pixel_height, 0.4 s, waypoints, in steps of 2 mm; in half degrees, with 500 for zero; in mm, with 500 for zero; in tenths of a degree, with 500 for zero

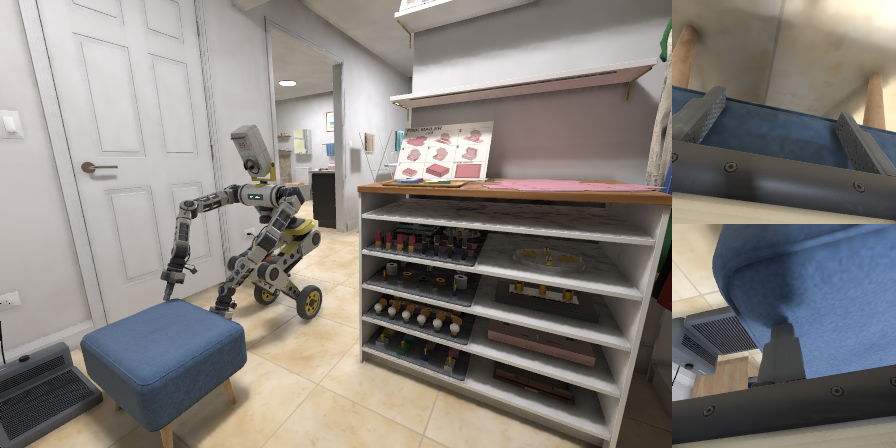R -771 582 1175, -23 91 -36, 85 0 -53, 0. L -566 760 1147, -23 90 -36, 85 1 -53, 110. Base. Camera 957, -1 22 98, 100 2 0

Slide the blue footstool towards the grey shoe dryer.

R166297188500500500501 L211336101497500501500 B514500500
